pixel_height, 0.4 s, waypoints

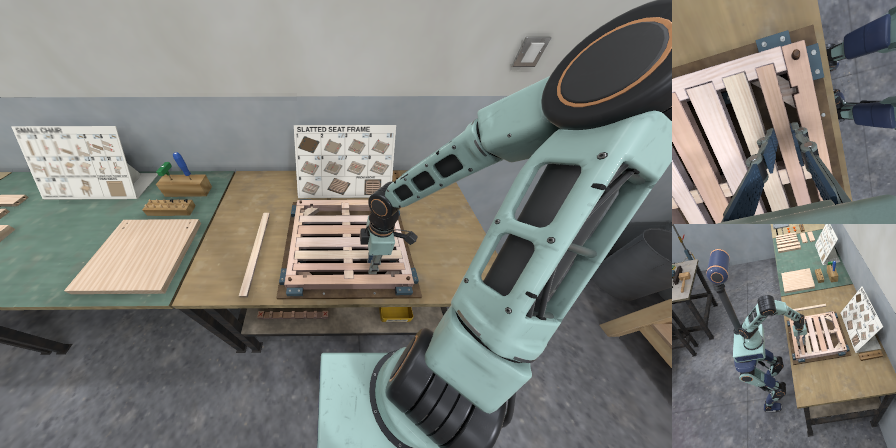R 118 628 378, 0 100 0, 1 0 -100, 25. Base. Head 0 49. Camera 688, 0 75 66, 100 0 0

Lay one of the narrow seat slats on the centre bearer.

R371264058500500500515 B500500500 E500499
